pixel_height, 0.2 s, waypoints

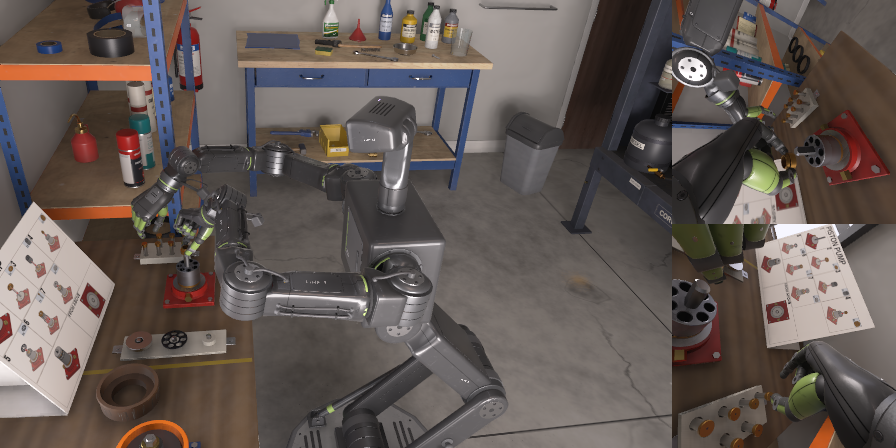R -461 876 1271, -25 95 17, -59 0 -81, 14, tips 15 26 124, 16 67 125, 6 44 75, -10 40 66, -22 39 60. L -327 836 1150, -47 86 -22, 41 -1 -91, 11, tips 15 -30 124, 15 -66 126, 7 -44 66, -10 -42 59, -21 -41 53. Base. Camera 992, 3 54 84, 100 -6 0

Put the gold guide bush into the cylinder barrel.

R144233096508474512501t500500501i500500500m500500499r500500500l500500500 L186243155500500501489t501493499i501507499m500500499r500500499l500500499 B500500500
